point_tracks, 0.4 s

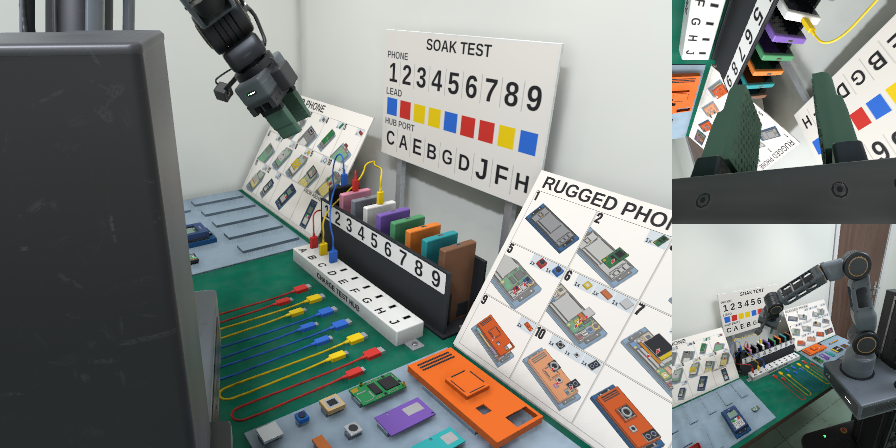R -72 -174 898, 53 70 48, 27 -67 69, 38. Base. Camera 1307, 0 -92 -39
0: (249.3, 59.9, 0.841)
1: (286.8, 129.6, 0.878)
2: (297.9, 111.1, 0.918)
base: (0.000, 0.000, 0.000)

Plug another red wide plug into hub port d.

0: (230.8, 109.1, 0.845)
1: (284.0, 166.0, 0.878)
2: (287.1, 147.4, 0.922)
